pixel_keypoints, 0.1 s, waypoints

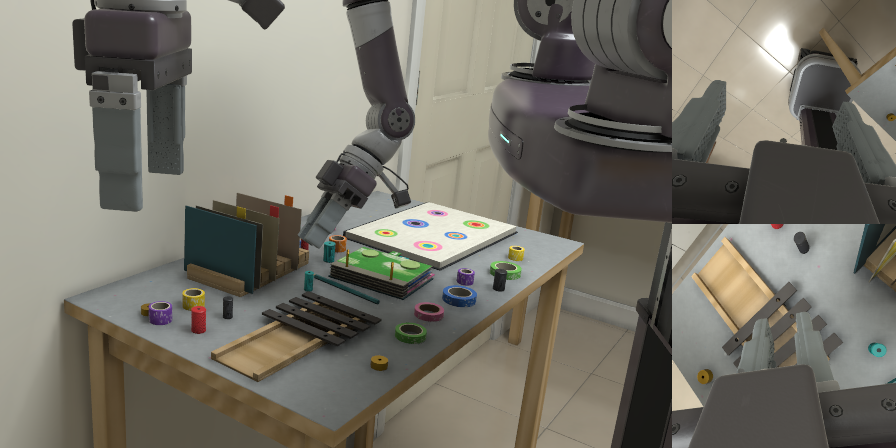R -37 19 1139, -55 82 -11, -37 -12 92, 22. L -147 -38 565, -6 95 32, 8 -32 95, 94. Base. Camera 515, 6 -95 -32

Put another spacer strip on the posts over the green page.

R488464435462581461467573465 L306185499332400499283456499 B500500500
